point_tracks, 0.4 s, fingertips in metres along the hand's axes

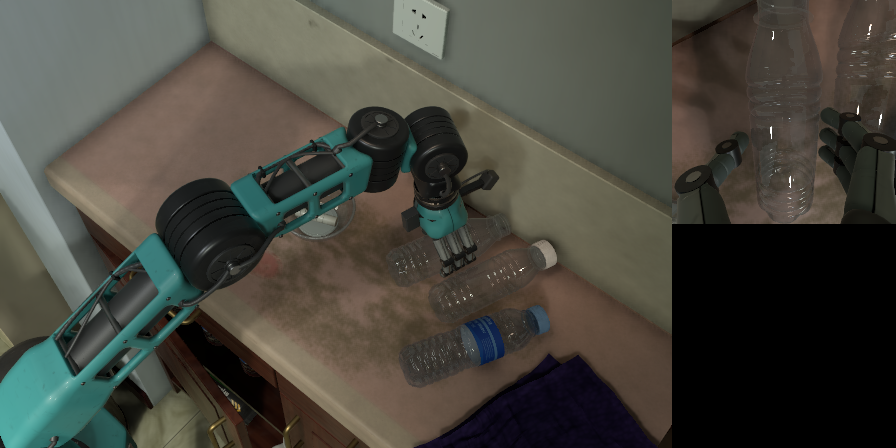R 155 32 1216, 15 58 80, 47 67 -57, 62, tips 0 -39 122, 19 38 123, 0 38 123, -19 38 123. Camera 2071, -2 -56 -83
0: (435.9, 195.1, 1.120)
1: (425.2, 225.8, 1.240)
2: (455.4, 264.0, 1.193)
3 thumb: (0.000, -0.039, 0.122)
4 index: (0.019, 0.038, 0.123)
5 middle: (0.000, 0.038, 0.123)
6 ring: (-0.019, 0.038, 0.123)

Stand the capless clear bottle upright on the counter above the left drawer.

0: (435.9, 195.9, 1.128)
1: (425.1, 228.1, 1.246)
2: (453.5, 263.9, 1.201)
3 thumb: (0.000, -0.040, 0.122)
4 index: (0.019, 0.035, 0.123)
5 middle: (0.000, 0.033, 0.123)
6 ring: (-0.019, 0.033, 0.123)
